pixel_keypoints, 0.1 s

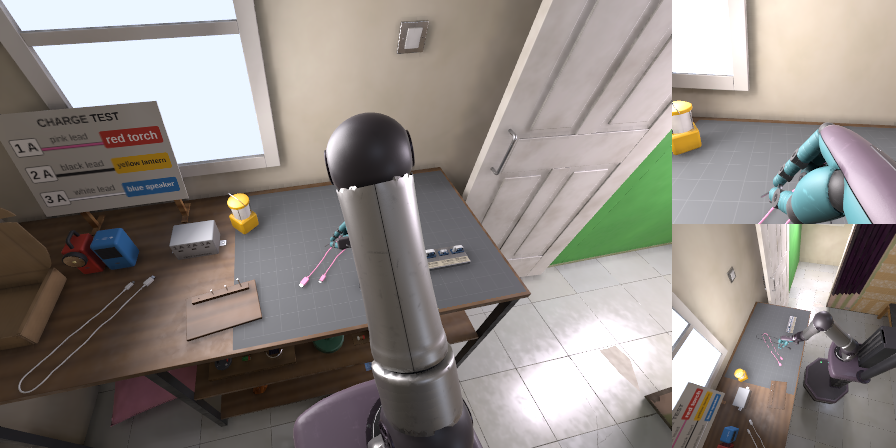R -5 47 849, -58 32 75, 9 -89 45, 0, tips 15 37 124, 16 53 126, 7 44 71, -10 40 64, -21 40 57. Base. Camera 808, 0 -68 -74

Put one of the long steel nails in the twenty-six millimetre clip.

R547498509520521517520511517t500502500i500498499m500500500r500500501l500500500
